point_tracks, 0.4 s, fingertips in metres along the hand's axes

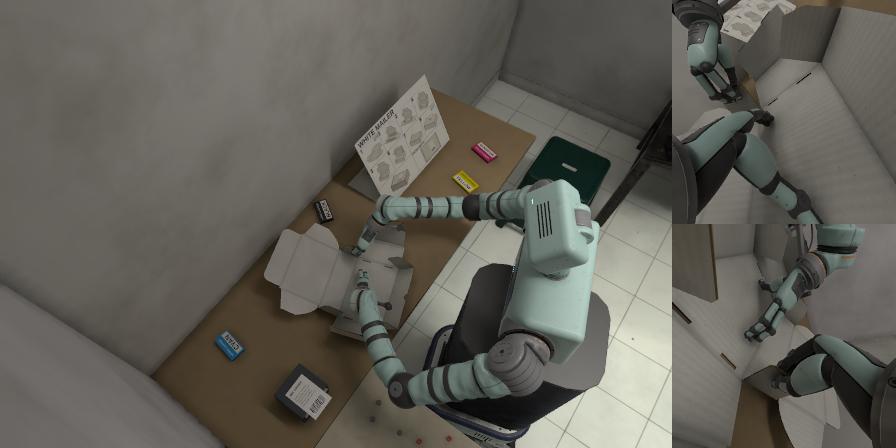R 72 88 1671, -35 37 86, -48 72 -50, 0, tips 11 35 104, 18 44 105, 4 48 105. L 98 237 1657, 5 50 87, 7 86 -50, 81, tips 13 31 88, 18 -109 89, 6 -110 91. Base. Camera 1542, -6 -51 -86
0: (370.7, 236.6, 1.567)
1: (357.4, 246.5, 1.676)
2: (354.7, 250.8, 1.666)
3 thumb: (0.011, 0.035, 0.104)
4 index: (0.018, 0.044, 0.105)
5 middle: (0.004, 0.048, 0.105)
10: (363.7, 278.8, 1.553)
11: (365.3, 306.9, 1.632)
12: (362.3, 279.2, 1.682)
13 thumb: (0.013, 0.031, 0.088)
14 index: (0.018, -0.109, 0.089)
15 middle: (0.006, -0.110, 0.091)
base: (0.000, 0.000, 0.000)

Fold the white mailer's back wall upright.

0: (381.2, 241.2, 1.569)
1: (366.0, 250.3, 1.676)
2: (363.4, 254.6, 1.665)
3 thumb: (0.016, 0.052, 0.096)
4 index: (0.016, 0.034, 0.100)
5 middle: (0.004, 0.042, 0.102)
10: (363.4, 279.5, 1.560)
11: (365.4, 308.2, 1.636)
12: (362.2, 280.9, 1.688)
13 thumb: (0.014, 0.031, 0.089)
14 index: (0.018, -0.109, 0.090)
15 middle: (0.002, -0.101, 0.096)
